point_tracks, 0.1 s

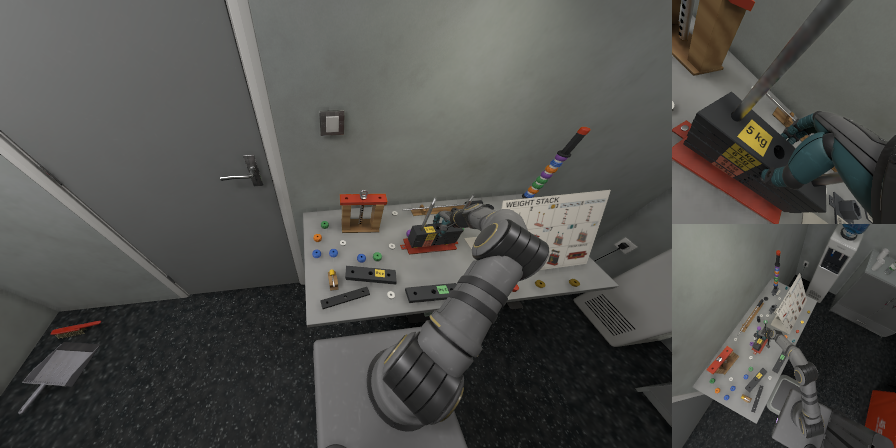R 407 18 890, -2 65 76, -4 -76 65, 45, tips 13 13 105, 18 69 106, 4 72 106. Base. Camera 790, 0 -66 -75
0: (449.9, 206.4, 0.798)
1: (440.4, 234.1, 0.869)
2: (434.9, 221.5, 0.911)
3: (0.013, 0.013, 0.105)
4: (0.018, 0.069, 0.106)
5: (0.004, 0.072, 0.106)
base: (0.000, 0.000, 0.000)

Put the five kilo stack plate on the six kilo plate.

0: (451.8, 204.2, 0.788)
1: (442.1, 232.7, 0.858)
2: (436.3, 219.6, 0.901)
3: (0.013, 0.012, 0.105)
4: (0.018, 0.070, 0.106)
5: (0.004, 0.074, 0.106)
